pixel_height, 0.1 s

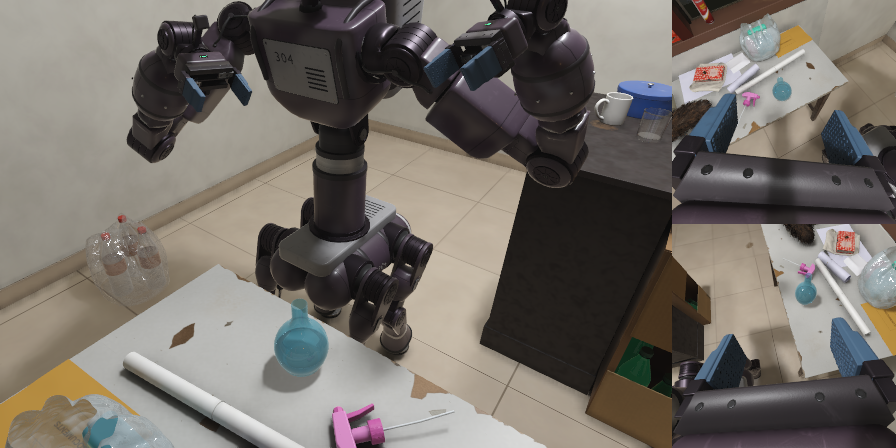R -219 281 878, 58 48 -66, -71 -11 -70, 94. L 180 191 713, -77 49 -40, -33 23 92, 94. Camera 663, 0 55 84, 100 0 0

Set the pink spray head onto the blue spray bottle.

R222096382 L453091445483534496500
